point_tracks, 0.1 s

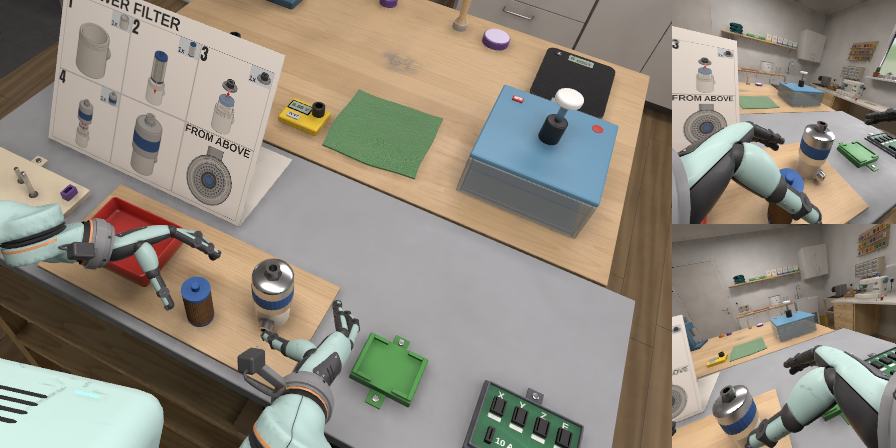R -39 125 698, -43 -29 86, 89 -29 35, 81, tips 13 -9 103, 18 88 104, 3 89 106. L -200 73 768, 64 72 26, -49 65 -58, 81, tips 13 10 104, 18 -88 105, 3 -88 105. Base. Camera 778, 10 -62 -78
0: (346.0, 371.8, 0.596)
1: (266.3, 336.7, 0.681)
2: (339.1, 308.2, 0.716)
3: (0.013, -0.009, 0.103)
4: (0.018, 0.088, 0.104)
5: (0.003, 0.089, 0.106)
10: (126.0, 212.8, 0.737)
11: (165.9, 302.3, 0.739)
12: (212.8, 251.0, 0.797)
13: (0.013, 0.010, 0.104)
14: (0.018, -0.088, 0.105)
15: (0.003, -0.088, 0.105)
base: (0.000, 0.000, 0.000)

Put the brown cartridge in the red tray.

0: (346.1, 371.6, 0.596)
1: (266.6, 336.4, 0.681)
2: (339.0, 308.1, 0.716)
3: (0.013, -0.009, 0.104)
4: (0.018, 0.088, 0.105)
10: (126.7, 213.1, 0.737)
11: (166.6, 302.6, 0.740)
12: (213.5, 251.3, 0.798)
15: (0.003, -0.089, 0.105)
